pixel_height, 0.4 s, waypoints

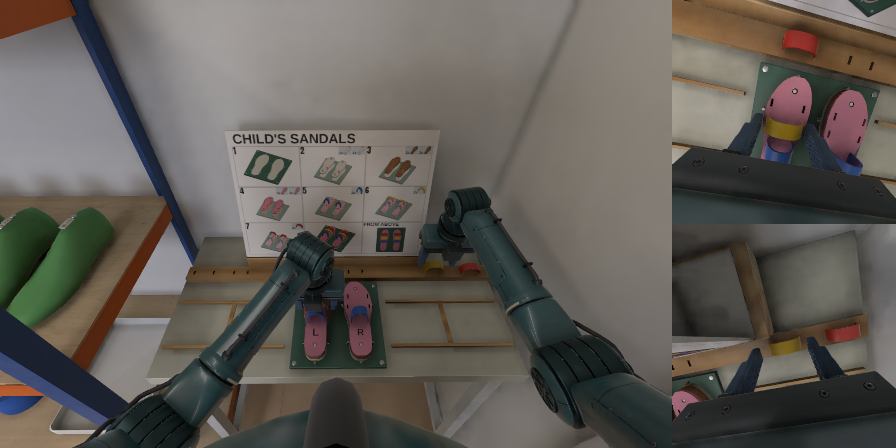R 238 567 481, 0 98 20, 100 0 1, 62. L -41 580 373, 0 98 21, 100 0 0, 58. Base. Head 0 43. Camera 625, 0 68 73, 100 0 0

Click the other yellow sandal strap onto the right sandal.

R435262051 L315300055500500500503 B500500500 E500500
